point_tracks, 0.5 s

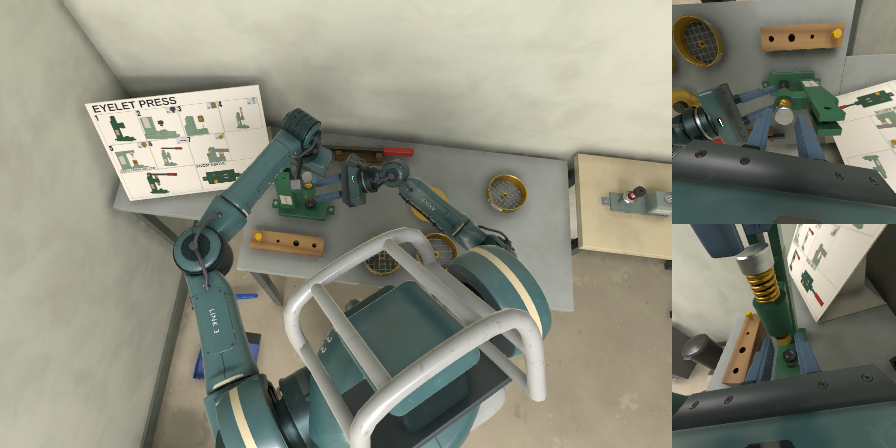R -43 -86 1166, -90 18 40, -5 -95 32, 30. L -68 -118 1057, -1 32 95, -92 -37 11, 32. Base. Camera 1999, 1 -32 -95
0: (361.0, 180.1, 1.118)
1: (319.0, 198.8, 1.158)
2: (318.4, 181.3, 1.174)
10: (303.3, 149.3, 0.943)
11: (296.0, 169.5, 1.060)
12: (316.3, 177.3, 1.054)
base: (0.000, 0.000, 0.000)

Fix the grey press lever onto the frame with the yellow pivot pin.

0: (380.0, 150.7, 1.116)
1: (342.5, 172.9, 1.179)
2: (342.4, 156.4, 1.195)
10: (296.0, 172.0, 0.913)
11: (292.8, 191.2, 1.030)
12: (315.2, 187.9, 1.028)
